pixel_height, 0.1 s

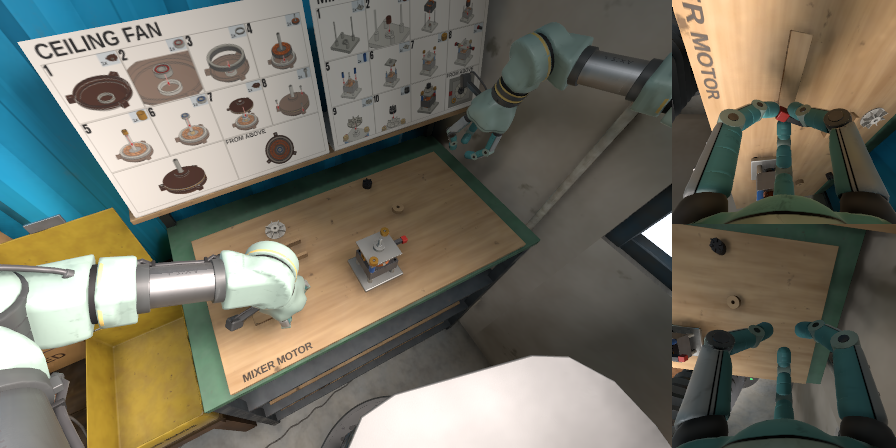R 297 485 568, -16 97 19, 99 15 7, 30, tips 0 -23 146, 20 11 147, -19 11 147. L -106 619 237, -3 98 21, -91 -11 40, 12, tips 0 14 146, 12 -7 146, -12 -7 145. Base. Camera 683, -1 82 58, 100 1 0

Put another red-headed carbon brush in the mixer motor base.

R462145198500500500501i499500500m500500500 L296295074499521499488t500492495i488507493m510506495 B500500500
